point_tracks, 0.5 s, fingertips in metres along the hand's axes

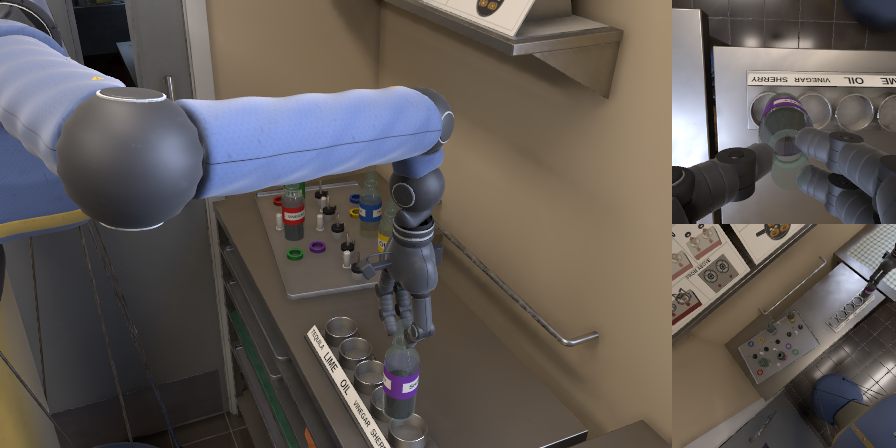R 110 169 1056, -1 85 53, -34 -50 79, 14, tips 0 -18 175, 15 18 177, -15 20 177. Base. Camera 919, 0 -86 -50
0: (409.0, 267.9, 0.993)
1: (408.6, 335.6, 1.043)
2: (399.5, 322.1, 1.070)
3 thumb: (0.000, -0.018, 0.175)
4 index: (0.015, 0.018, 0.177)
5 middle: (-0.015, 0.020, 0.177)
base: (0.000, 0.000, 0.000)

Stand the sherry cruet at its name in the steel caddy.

0: (414.9, 280.7, 0.983)
1: (412.7, 345.8, 1.038)
2: (407.2, 337.8, 1.054)
3 thumb: (0.000, 0.004, 0.166)
4 index: (0.015, 0.001, 0.171)
5 middle: (-0.015, 0.003, 0.171)
